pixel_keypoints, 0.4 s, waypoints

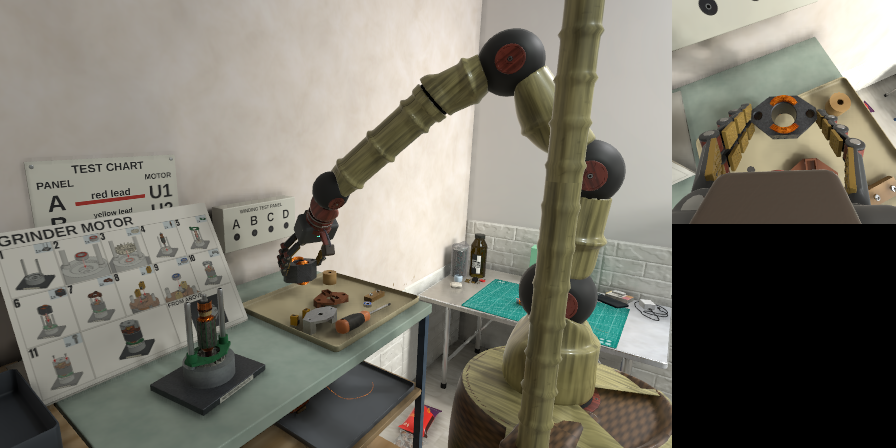R -92 103 1098, -29 63 72, 88 -11 46, 90. Camera 440, 0 -97 -22

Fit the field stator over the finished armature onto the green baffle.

R459490373425546372462535384
